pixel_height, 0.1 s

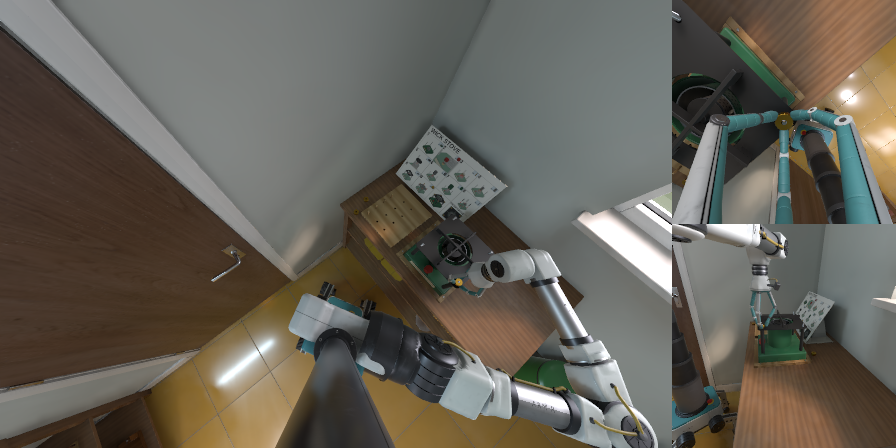R 462 939 135, 0 100 0, -60 0 -80, 21, tips 0 -16 198, 15 8 199, -14 9 198. Base. Camera 1137, -1 93 37, 100 1 0

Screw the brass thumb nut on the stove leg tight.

R458281198500580500485t500517494i475488490m522486490 B500500500
